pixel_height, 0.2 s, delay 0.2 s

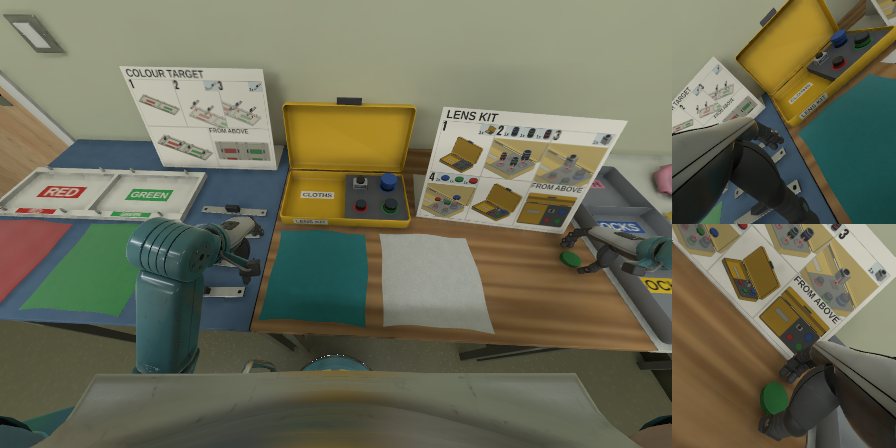R 630 532 269, 0 100 0, 9 0 100, 61, tips 15 9 124, 21 84 125, 4 85 126. L -184 444 231, 0 100 -4, 0 -4 -100, 96, tips 15 12 123, 21 -106 124, 4 -106 125. Base. Head 0 55. Camera 556, 0 82 57, 100 0 0

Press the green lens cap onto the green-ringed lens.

R570257014500500500482t501515499i500490500m500493499 L252253112 B500500500 E500500
